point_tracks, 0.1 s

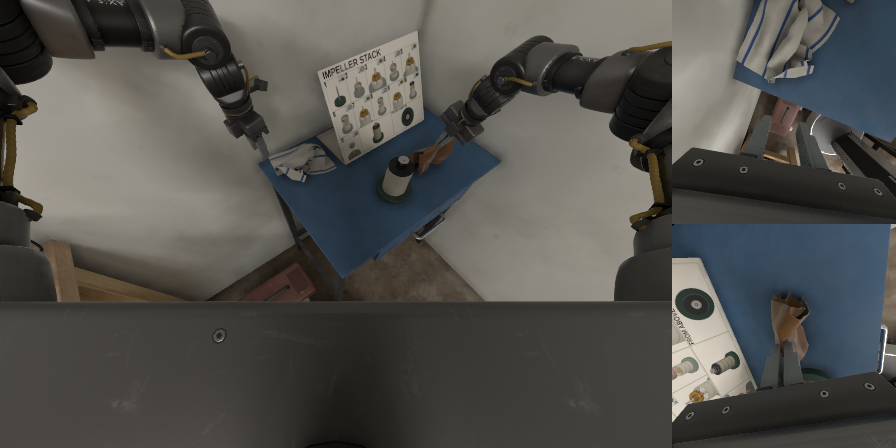R 341 -265 735, -17 22 96, 56 82 -9, 4. L -213 -210 633, 7 43 90, 72 61 -34, 36. Base. Head 0 62. Camera 1441, 0 -47 -88
0: (467.1, 116.4, 0.620)
1: (437.8, 138.5, 0.736)
2: (442.1, 144.2, 0.734)
10: (239.5, 110.1, 0.524)
11: (264.9, 152.7, 0.623)
12: (253.0, 142.8, 0.642)
base: (0.000, 0.000, 0.000)
head: (-0.001, 1.081)

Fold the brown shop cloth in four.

0: (473.7, 129.6, 0.624)
1: (441.6, 146.3, 0.740)
2: (445.5, 152.4, 0.740)
10: (239.5, 110.1, 0.524)
11: (264.9, 152.7, 0.623)
12: (252.9, 142.8, 0.642)
